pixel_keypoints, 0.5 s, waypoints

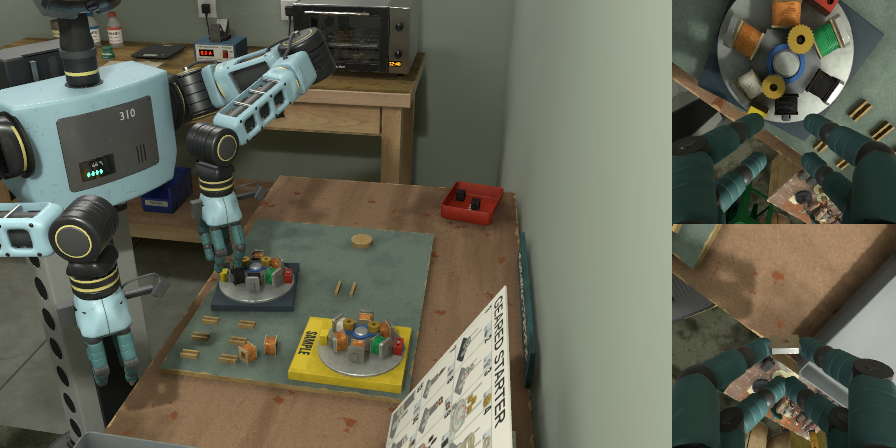R -306 202 944, 1 89 46, 48 40 -79, 18, tips 19 -16 130, 19 18 131, -19 6 130, -19 -3 131. L -207 61 1257, 1 89 46, 48 40 -78, 30, tips 18 23 131, 19 -23 131, -19 -23 131, -19 23 131. Base. Camera 733, -1 -89 -46

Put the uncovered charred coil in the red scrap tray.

R265608499277709494281724507t500528485i499455466m500461464r500540461 L384478508394573510386556506i500501500m500500500r500500500 B500500500
